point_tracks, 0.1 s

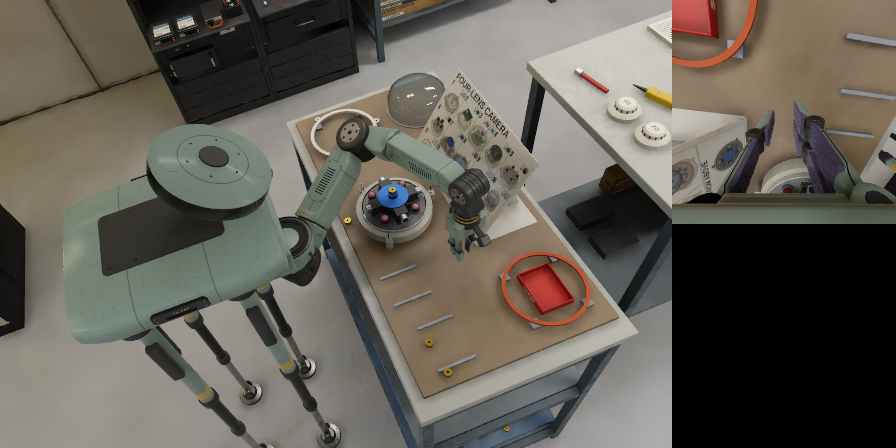R 327 64 1399, 13 59 80, -88 44 -18, 24. Base. Camera 1312, -14 -59 -80
0: (464.6, 220.6, 1.303)
1: (468.9, 244.1, 1.403)
2: (454.6, 251.8, 1.395)
base: (0.000, 0.000, 0.000)

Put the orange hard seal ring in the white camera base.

0: (481.2, 236.4, 1.284)
1: (484.7, 258.8, 1.384)
2: (470.7, 267.3, 1.375)
